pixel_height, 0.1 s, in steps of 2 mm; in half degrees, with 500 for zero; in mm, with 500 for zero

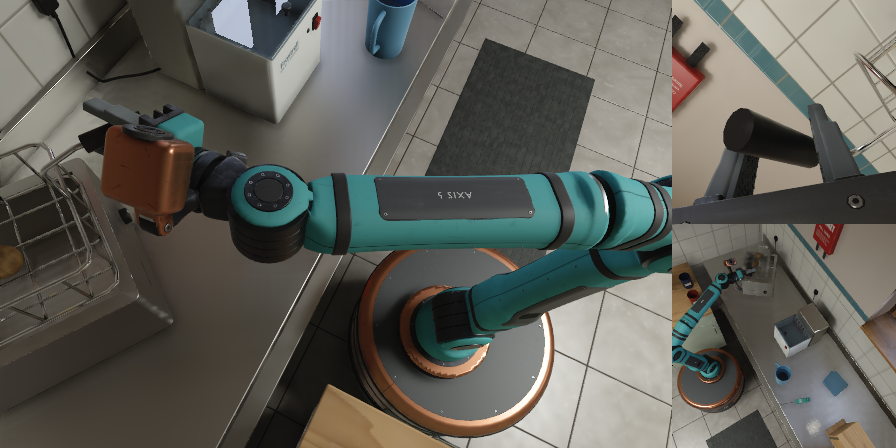R -243 435 303, -88 0 47, -23 87 -43, 37. Camera 1744, 5 92 40, 100 -6 0

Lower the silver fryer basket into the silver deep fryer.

R078122652498500503494
